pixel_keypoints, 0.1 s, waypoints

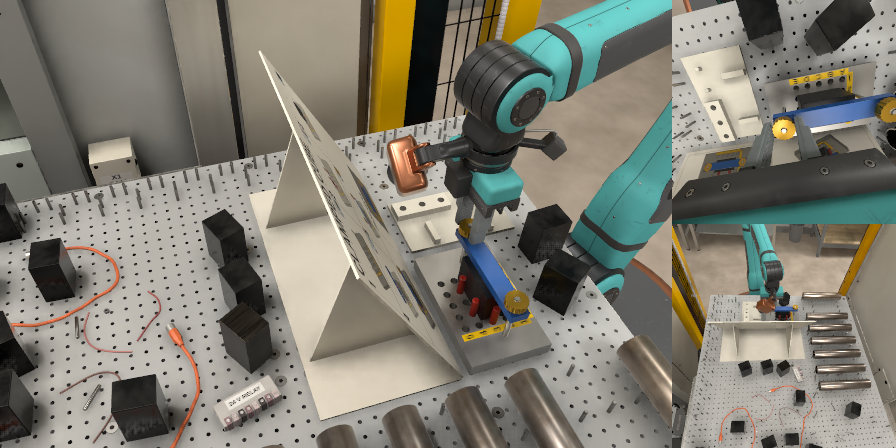R 185 2 864, 0 69 72, 34 68 -65, 29. Base. Camera 726, 0 -69 -72

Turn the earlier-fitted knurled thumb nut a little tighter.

R646402501633494490631509512 B501499500
